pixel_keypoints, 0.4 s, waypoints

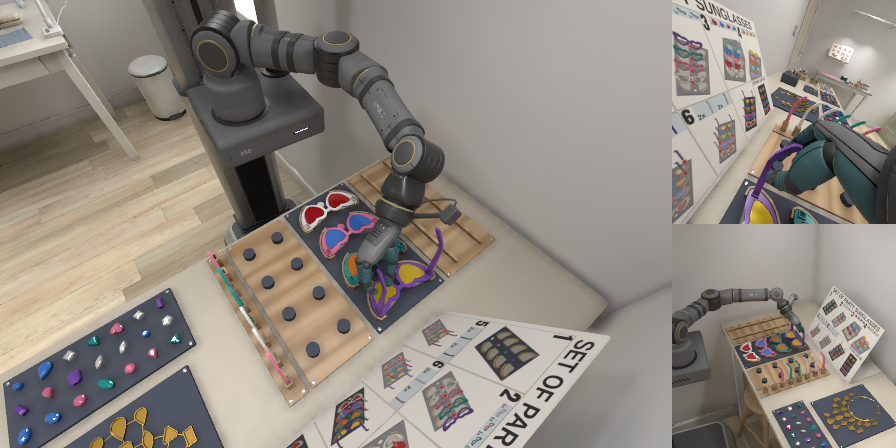R 77 105 528, 20 83 52, -86 40 -32, 8, tips 13 25 105, 13 54 105, 6 37 61. Base. Camera 1434, -2 -57 -82

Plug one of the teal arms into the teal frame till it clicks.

R506452394526548407514558409t501500500i500500500m500500502
